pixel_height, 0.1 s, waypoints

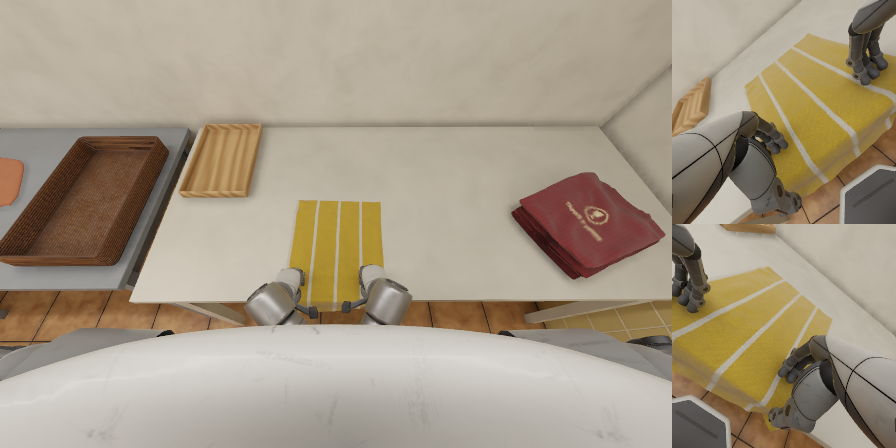R 88 719 178, 0 99 -17, -3 17 99, 46, tips 13 20 134, 25 82 135, 6 82 135, -11 82 131. L -113 717 167, 0 99 -17, -5 -17 -98, 66, tips 12 -9 134, 24 -92 135, 6 -92 135, -11 -93 131. Base. Head 0 60. Camera 740, 0 87 50, 100 0 0

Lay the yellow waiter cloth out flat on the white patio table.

R365296019500501500499t500499500i500499500m500499500r500500500 L296300023499501500501t500500500i501500500m500500500r500500500 B500500500 E495499
